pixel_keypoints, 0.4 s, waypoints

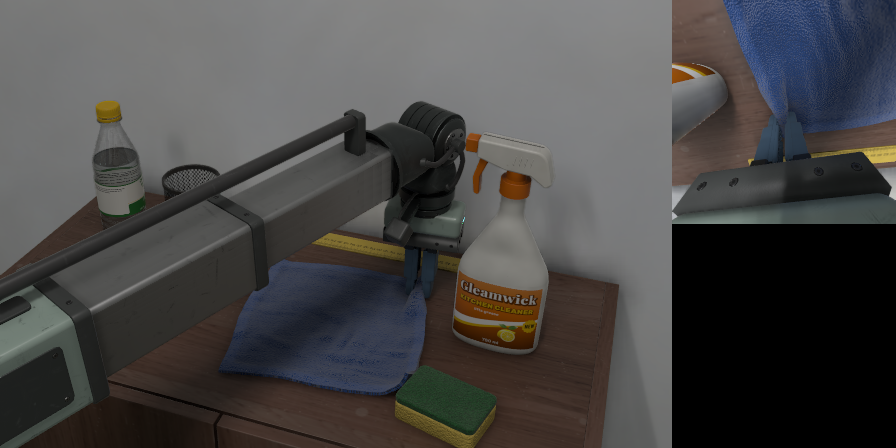R 111 79 1097, -1 85 53, -96 -15 23, 10. Camera 662, 1 -85 -53

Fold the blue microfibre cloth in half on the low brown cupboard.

R584474503587592504569587502
